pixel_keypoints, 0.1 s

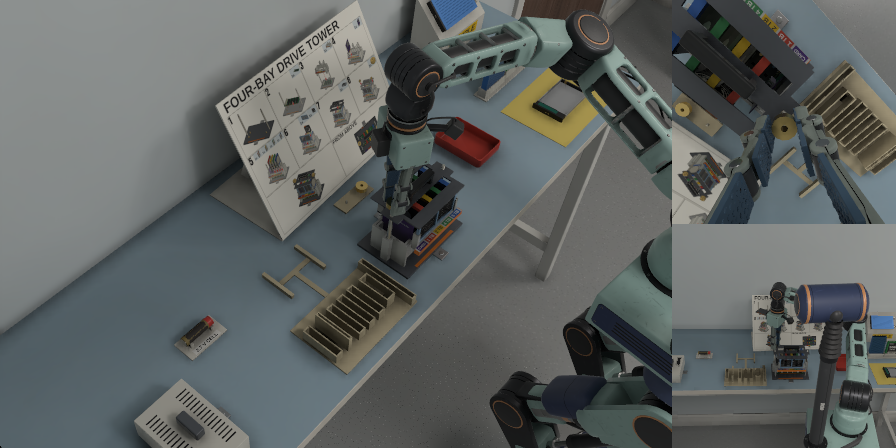R 103 -45 1402, -4 64 76, 32 73 -60, 23. Base. Camera 1212, 4 -64 -76

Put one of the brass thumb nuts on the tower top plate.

R564390504555457499559469509 B500500500
